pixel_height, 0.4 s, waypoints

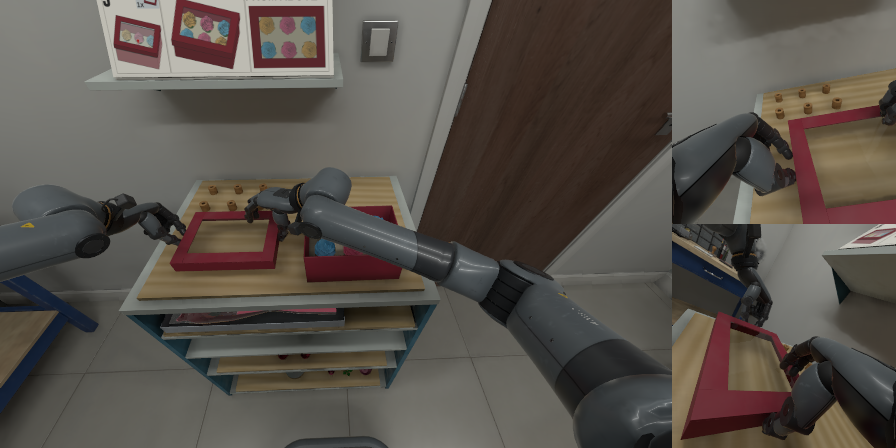R -169 444 437, -34 94 8, -81 -33 48, 69, tips 16 2 123, 27 88 125, 6 88 125, -13 40 66. L -376 451 408, 42 91 3, 27 -9 -96, 4, tips 16 -32 124, 25 -62 125, 6 -44 75, -13 -40 66. Base. Head -2 45. Camera 522, 0 71 71, 100 0 0

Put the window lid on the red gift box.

R260200159500500501484t506517500i500500500m500500500r500500499 L166211150499501499501t502501500i500502499m500500500r500500500 B500500500
